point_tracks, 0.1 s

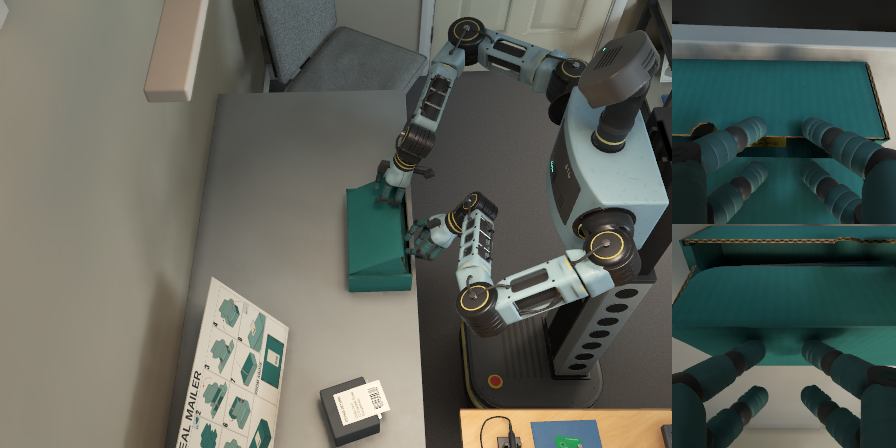R 126 -80 1766, -31 53 79, 2 83 -55, 24, tips 19 -20 131, 19 20 131, -19 20 131, -19 -20 131. L 205 58 1764, -64 42 64, 1 84 -54, 23, tips 18 20 131, 19 -20 131, -19 -20 131, -19 20 131. Base. Camera 2409, -5 -55 -83
0: (400.6, 165.2, 1.671)
1: (382.6, 185.8, 1.778)
2: (383.6, 199.3, 1.754)
3: (0.019, -0.020, 0.131)
4: (0.019, 0.020, 0.131)
5: (-0.019, 0.020, 0.131)
6: (-0.019, -0.020, 0.131)
10: (447.3, 225.8, 1.687)
11: (413.7, 252.1, 1.752)
12: (412.5, 238.0, 1.775)
13: (0.018, 0.020, 0.131)
14: (0.019, -0.020, 0.131)
15: (-0.019, -0.020, 0.131)
16: (-0.019, 0.020, 0.131)
base: (0.000, 0.000, 0.000)

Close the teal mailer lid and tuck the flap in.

0: (400.7, 165.5, 1.672)
1: (382.7, 186.1, 1.779)
2: (383.7, 199.6, 1.755)
4: (0.019, 0.020, 0.130)
6: (-0.019, -0.021, 0.131)
10: (447.0, 226.2, 1.688)
11: (413.5, 252.5, 1.753)
12: (412.3, 238.4, 1.777)
14: (0.019, -0.019, 0.131)
16: (-0.019, 0.021, 0.131)
